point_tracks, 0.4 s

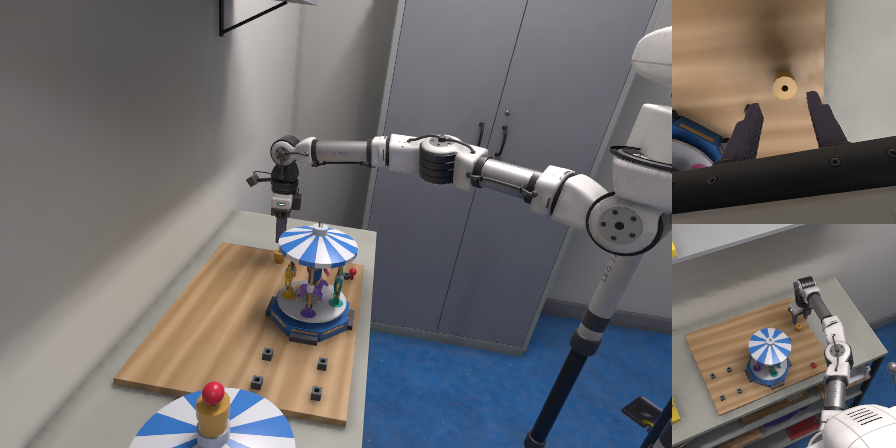R -144 25 1111, -12 90 42, 1 -42 91, 46. Base. Camera 611, 12 -90 -42
0: (283.0, 189.9, 1.061)
1: (278.4, 238.3, 1.081)
2: (281.7, 227.2, 1.141)
base: (0.000, 0.000, 0.000)

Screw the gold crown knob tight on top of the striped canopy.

0: (282.5, 193.7, 1.067)
1: (277.7, 241.7, 1.088)
2: (281.0, 230.4, 1.147)
